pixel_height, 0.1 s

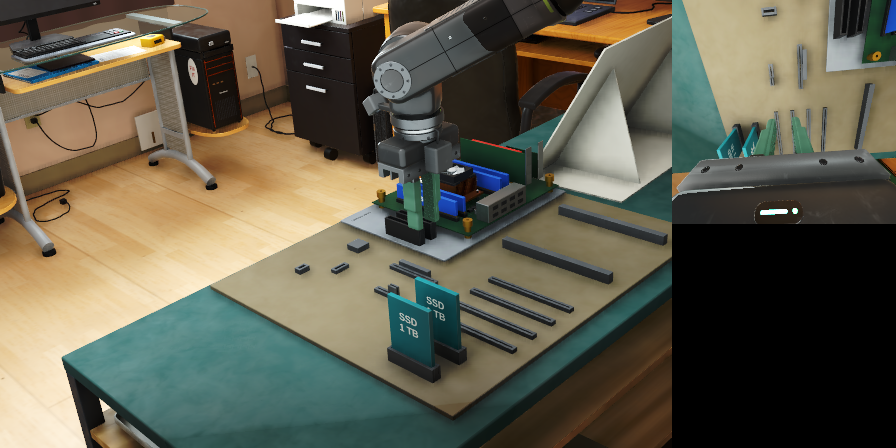R 69 523 1098, 0 100 1, 74 -1 67, 22. Base. Camera 670, -4 43 90, 100 10 0

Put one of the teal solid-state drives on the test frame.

R427229151499500500500 B500500500
